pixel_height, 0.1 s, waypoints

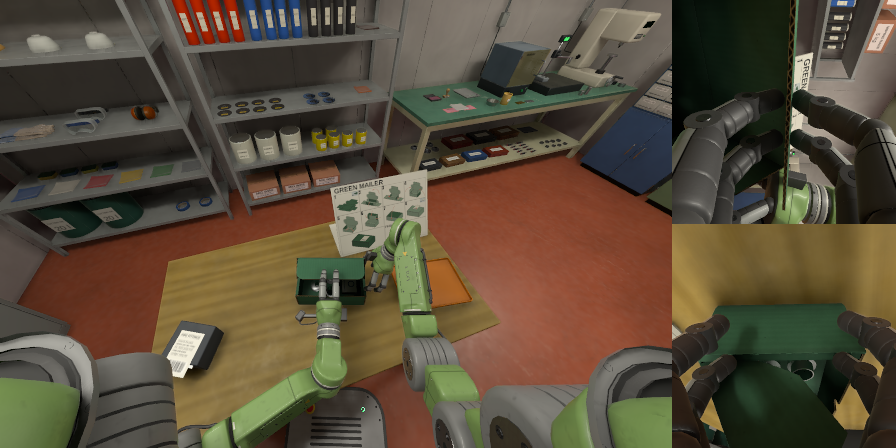R 124 732 391, -28 96 0, 0 0 -100, 82, tips 18 -49 147, 18 49 147, -18 49 147, -18 -49 146. L -18 624 333, 1 2 100, 0 -100 2, 4, tips 18 12 146, 18 -8 146, -18 -8 146, -18 12 146. Base. Camera 820, 0 75 66, 100 0 0

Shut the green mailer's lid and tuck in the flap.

R369277075500500498501t500501500i500500500m500492502r500497501 L329275203471500501546t500527500i500476501m500476501r500527499 B500501500
